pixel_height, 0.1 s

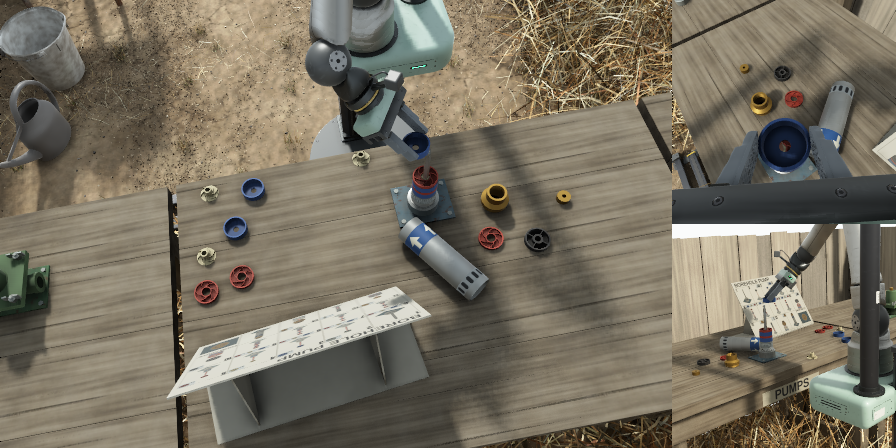R 79 879 606, 66 71 -25, -36 0 -93, 50. Base. Camera 1124, -7 89 45, 100 8 0

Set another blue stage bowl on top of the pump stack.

R426140244500500500484 B500500500
